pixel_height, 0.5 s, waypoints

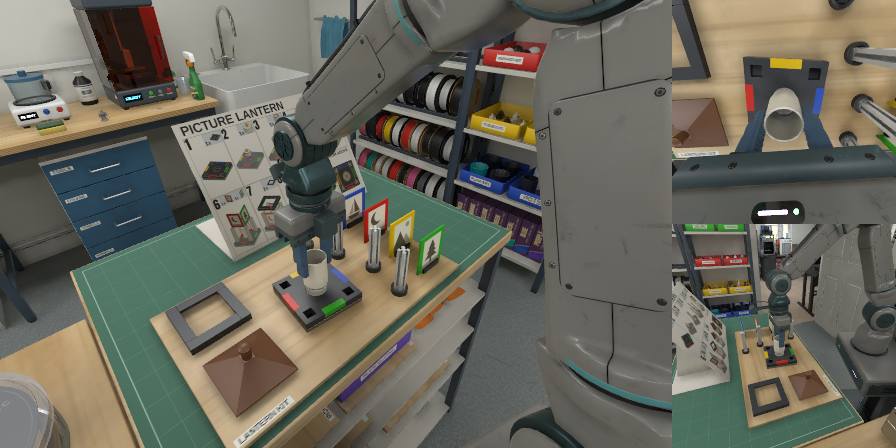R -46 398 457, 0 100 -1, 72 1 70, 43. Camera 492, -1 57 82, 100 2 0

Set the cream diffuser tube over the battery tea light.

R314263090500500500490
